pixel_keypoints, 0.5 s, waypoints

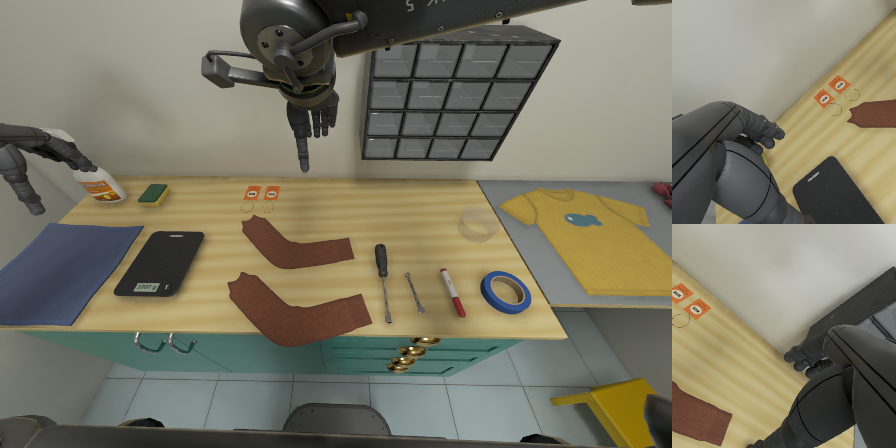R -44 -122 378, 0 66 75, 3 -75 66, 81, tips 13 -10 103, 18 89 104, 3 90 105, -11 90 102, -24 88 86. L -407 -58 355, 0 66 75, -4 75 -66, 81, tips 13 9 104, 18 -88 105, 3 -88 105, -11 -88 102, -24 -86 87. Base. Head 2 49. Camera 1500, 0 -66 -75

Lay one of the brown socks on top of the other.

R463251500468412501475361500 L248390791286492779310460676t500475501i500524501m500524500r500524500l500516505
